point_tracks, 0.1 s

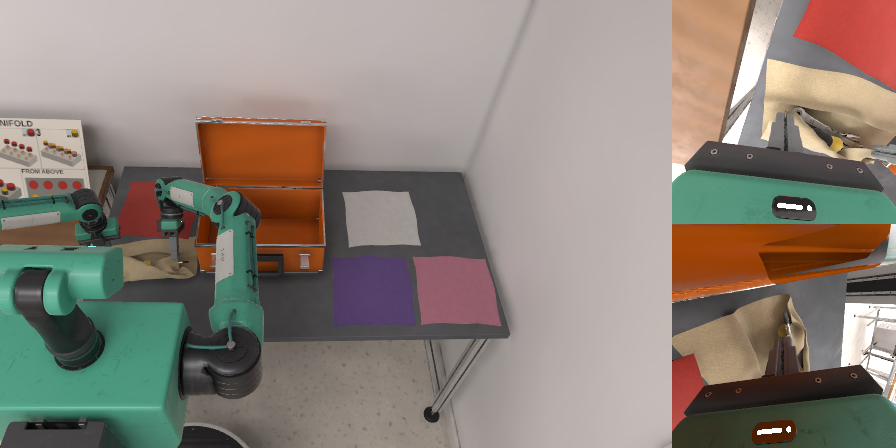R -500 96 1538, -2 97 22, 11 22 -97, 2. L -693 82 1504, -7 64 76, 96 -17 23, 2. Base. Camera 1329, 8 -64 -77
0: (171.8, 216.1, 1.512)
1: (174.7, 252.9, 1.549)
2: (173.3, 254.9, 1.528)
10: (94.8, 225.0, 1.412)
11: (110.6, 249.5, 1.507)
12: (102.7, 250.9, 1.502)
base: (0.000, 0.000, 0.000)

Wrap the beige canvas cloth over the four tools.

0: (171.8, 215.7, 1.506)
1: (174.8, 252.5, 1.545)
2: (173.5, 254.4, 1.525)
10: (94.6, 224.8, 1.412)
11: (110.9, 249.3, 1.507)
12: (102.0, 250.8, 1.501)
